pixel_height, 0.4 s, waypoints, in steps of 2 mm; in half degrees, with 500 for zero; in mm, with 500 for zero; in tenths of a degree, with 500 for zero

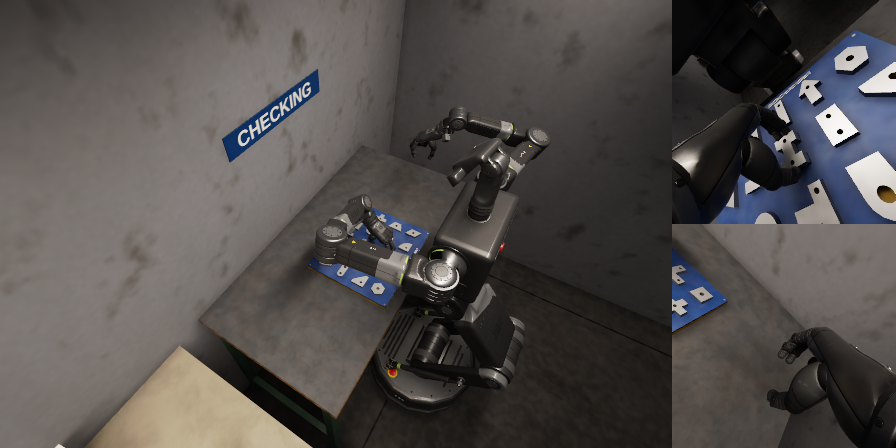R 344 986 1226, 0 100 0, -92 0 39, 49, tips 15 15 124, 24 79 125, 6 78 126, -10 41 66, -21 39 60. L 145 1163 856, 2 100 3, -84 0 55, 47, tips 15 -14 124, 24 -75 125, 6 -75 126, -10 -43 56, -22 -42 51. Base. Camera 2050, -2 76 65, 100 3 0

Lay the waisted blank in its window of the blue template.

R421154532500500501500t500500500i500500500m500500500l501500500 L379249441501501500485t500482498i500508499m500509498r500500500l501501500 B500500500
